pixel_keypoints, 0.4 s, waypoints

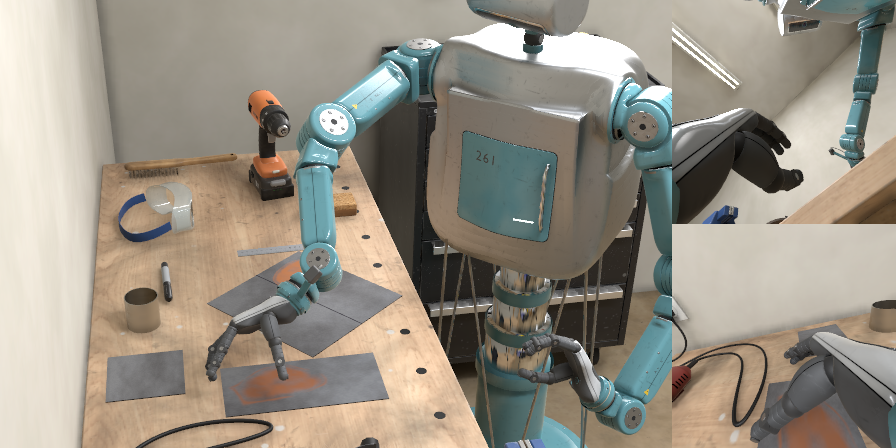R -143 240 1612, -7 89 -45, -99 -1 13, 96, tips 15 -12 123, 21 106 124, 4 106 125. L 334 237 1727, -98 -2 -21, -12 88 45, 36, tips 15 -21 124, 21 -72 125, 4 -72 125. Camera 1908, 0 -88 -47

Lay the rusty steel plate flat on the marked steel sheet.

R419636508445740508377735508i500500500 L753699500687722501694680499t500501500i500500500m500501500
